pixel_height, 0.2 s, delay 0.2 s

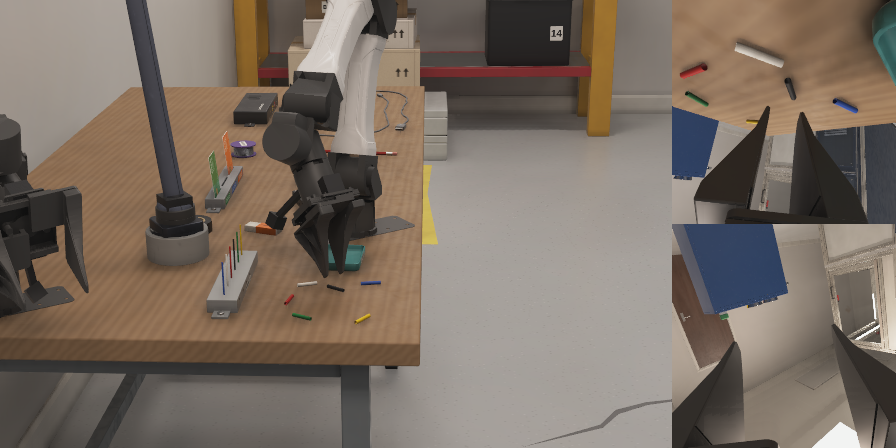R -350 511 1241, 54 28 -79, 83 -4 55, 75. L -19 602 1538, 32 79 -52, 86 0 52, 24. Camera 636, -1 33 94, 100 2 0

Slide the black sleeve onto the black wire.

L332278015501500500500
